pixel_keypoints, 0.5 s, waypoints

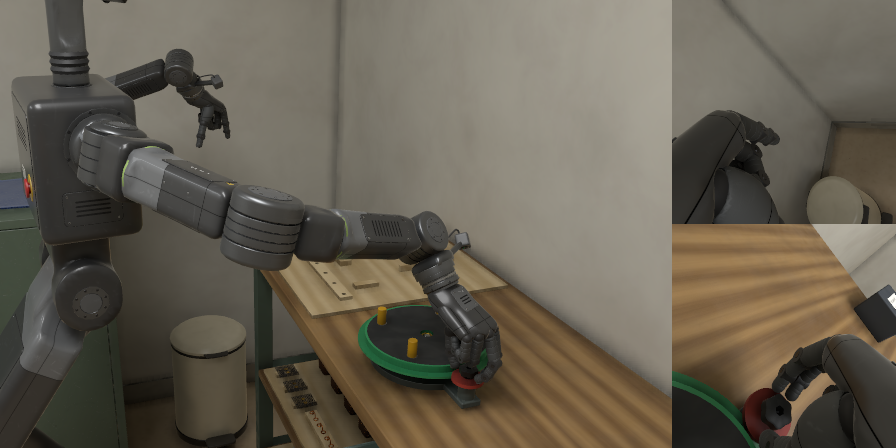R 212 228 1125, -3 94 34, 73 26 -63, 34, tips 15 22 124, 23 71 125, 6 72 125, -10 40 64, -21 39 59. L -323 -225 1865, -2 94 35, -49 29 -82, 72, tips 15 12 123, 16 -106 124, 6 -44 74, -10 -40 66, -21 -39 59. Base. Camera 668, 3 -94 -35

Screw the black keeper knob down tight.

R638610499618712483644711517t501508500i500495500m500494500r500500502l500500500 L376304500t500500501i499499500m500500500r500500500l500500500 B500500500
